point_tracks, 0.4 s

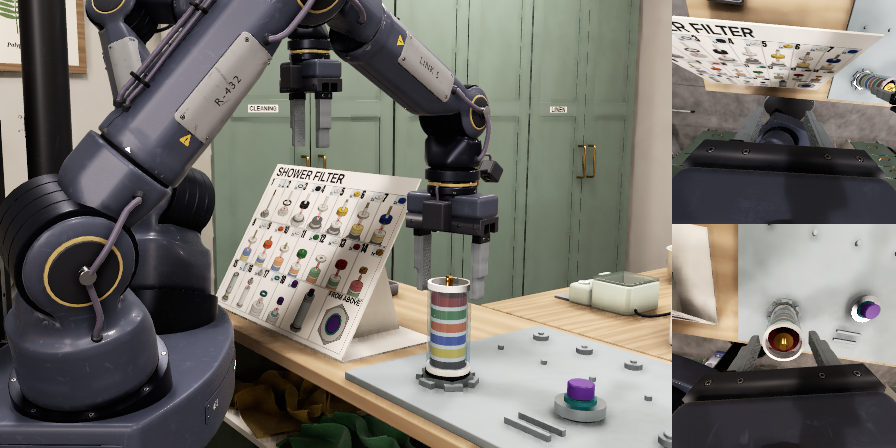R 148 80 978, 0 99 15, 76 10 -64, 70. L -41 -134 1184, 0 99 15, 57 12 -81, 59. Base. Camera 365, 0 -99 -15
0: (450.9, 192.5, 0.960)
1: (419.8, 279.0, 1.006)
2: (479.2, 289.3, 0.949)
10: (308.9, 60.8, 1.167)
11: (323.3, 139.0, 1.152)
12: (296.2, 137.7, 1.216)
base: (0.000, 0.000, 0.000)

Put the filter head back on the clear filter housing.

0: (494.6, 164.5, 0.918)
1: (454.8, 257.3, 0.956)
2: (529.8, 264.2, 0.914)
10: (308.8, 60.7, 1.166)
11: (323.2, 139.0, 1.152)
12: (296.1, 137.6, 1.216)
